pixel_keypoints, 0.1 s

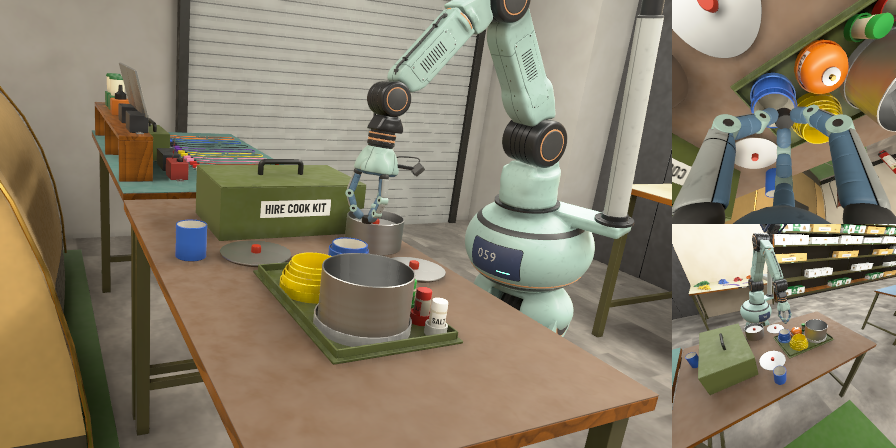R 70 -21 1286, -17 97 17, -54 6 -84, 18, tips 0 -16 146, 15 8 146, -15 8 146. Base. Camera 490, 9 -95 -28

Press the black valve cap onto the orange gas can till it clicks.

R547417467539500461535502469t500512494i486491492m516492492 B500500500
